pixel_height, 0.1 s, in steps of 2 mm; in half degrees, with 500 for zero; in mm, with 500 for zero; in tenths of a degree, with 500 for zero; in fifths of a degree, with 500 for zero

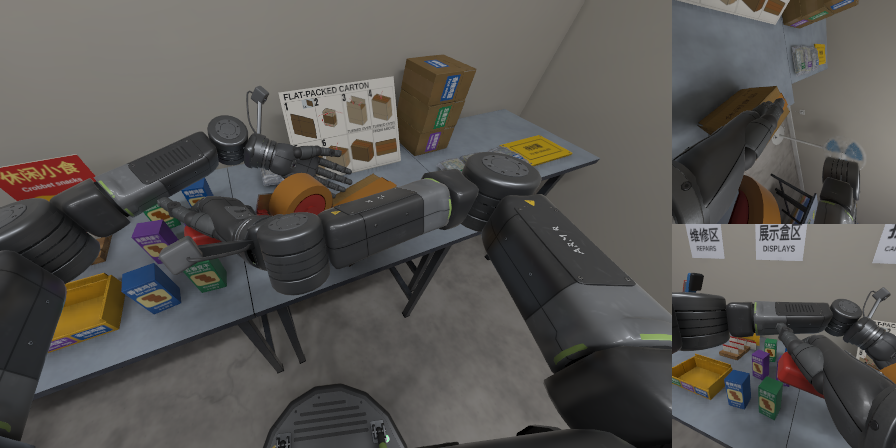R -221 321 240, -67 75 2, -37 -35 86, 0, tips 64 97 79, 22 51 78, 5 37 74, -12 36 69, -29 46 70. L 12 297 406, 87 -7 -48, -39 -70 -60, 30, tips 55 -104 74, 27 -144 97, 5 -153 102, -17 -146 95, -39 -123 85. Base. Head -6 46. Camera 1373, 1 75 66, 100 -1 0

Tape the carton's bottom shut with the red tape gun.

R202245521502500497500t501499500i500499497m500502496r500502496l500501498 L340173533497500501499i500500500m500500500r496496495l491497493 B500500500
